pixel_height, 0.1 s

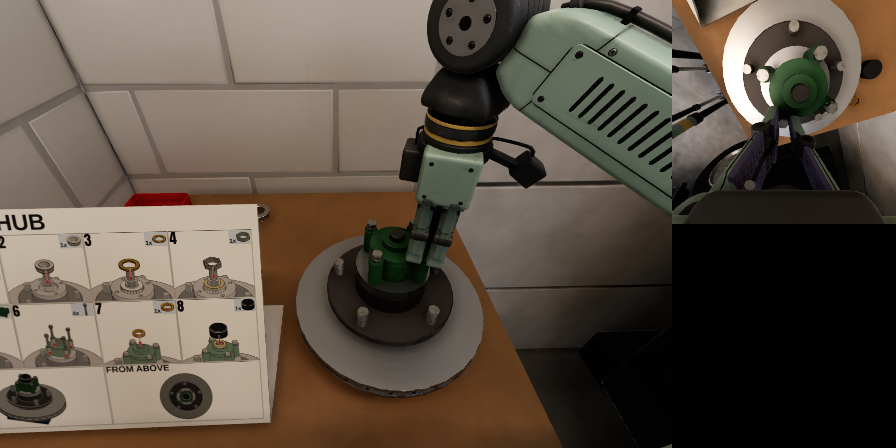R 116 280 286, 0 100 0, 32 0 95, 13. Base. Camera 488, 0 65 76, 100 0 0

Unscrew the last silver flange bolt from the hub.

R426246209499442500493 B500500500
